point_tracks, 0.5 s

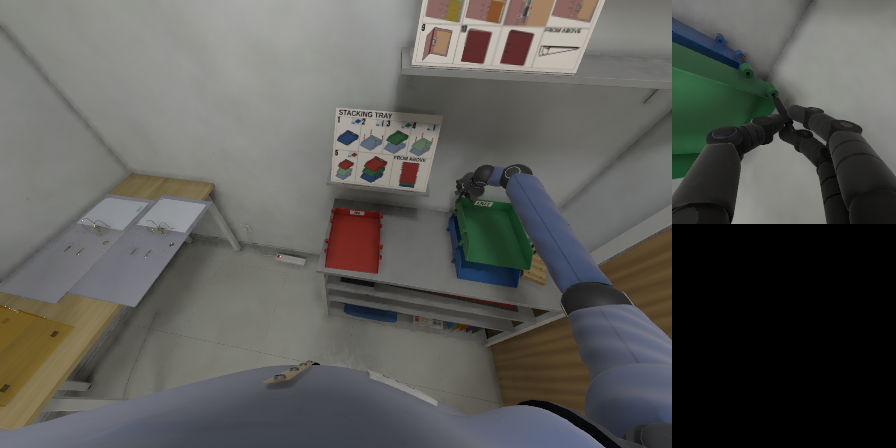R 626 -157 1085, 27 9 96, -37 -91 19, 0, tips 0 -11 176, 15 13 179, -15 4 175. Base. Camera 977, -1 -63 -78
0: (472.1, 184.2, 0.970)
1: (465.2, 192.4, 1.083)
2: (463.2, 188.8, 1.087)
3: (0.000, -0.011, 0.176)
4: (0.015, 0.013, 0.179)
5: (-0.015, 0.004, 0.175)
base: (0.000, 0.000, 0.000)

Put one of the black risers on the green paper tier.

0: (471.1, 185.7, 0.977)
1: (464.4, 193.7, 1.090)
2: (462.4, 190.0, 1.094)
3: (0.000, -0.003, 0.173)
4: (0.015, 0.000, 0.174)
5: (-0.015, 0.003, 0.175)
